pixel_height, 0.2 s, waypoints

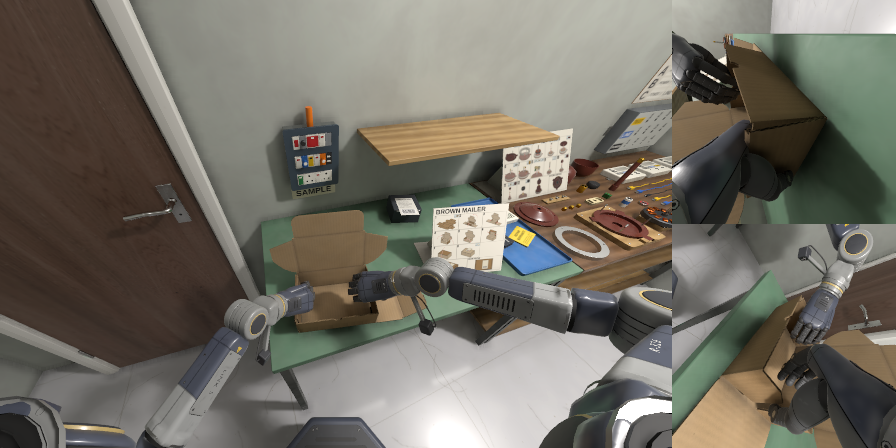R 89 602 344, -6 88 47, -99 1 -14, 34, tips 15 22 124, 21 71 126, 4 71 126, -12 72 121, -27 74 109. L -115 644 355, -18 73 66, -98 -11 -15, 5, tips 12 -37 123, 21 -58 123, 4 -57 124, -13 -56 121, -28 -59 109. Base. Head 0 43. Camera 669, 0 68 73, 100 0 0

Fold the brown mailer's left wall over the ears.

R382279108491504513489t500505500i500494500m500494500r500495500l500495500 L299298016503500500495t505484494i500502499m500503498r500501500l500500500 B500500500
